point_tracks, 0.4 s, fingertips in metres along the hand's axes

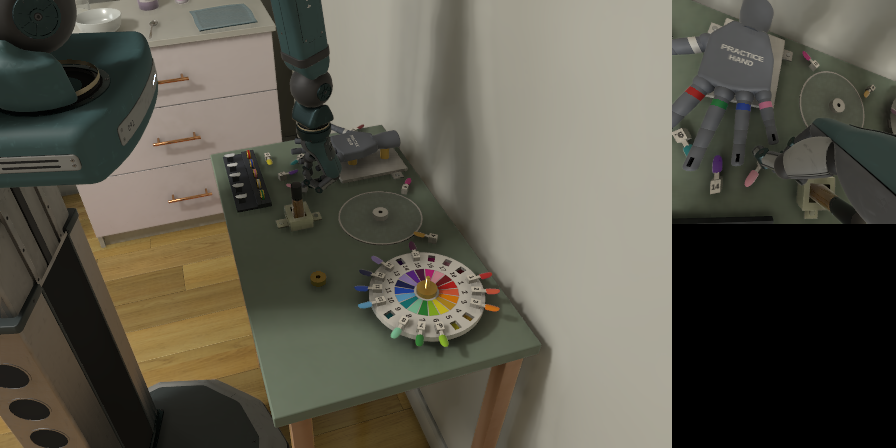R -67 -81 1165, -56 52 65, 78 59 21, 0, tips 55 45 116, 21 47 121, 5 34 82. Base. Camera 1517, -2 -77 -64
0: (335.3, 148.9, 1.088)
1: (299.0, 180.9, 1.163)
2: (306.7, 186.7, 1.168)
3 thumb: (0.055, 0.045, 0.116)
4 index: (0.021, 0.047, 0.121)
5 middle: (0.005, 0.034, 0.082)
base: (0.000, 0.000, 0.000)

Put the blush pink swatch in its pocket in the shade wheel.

0: (332.5, 149.8, 1.089)
1: (296.4, 181.7, 1.165)
2: (304.1, 187.5, 1.169)
3 thumb: (0.055, 0.044, 0.116)
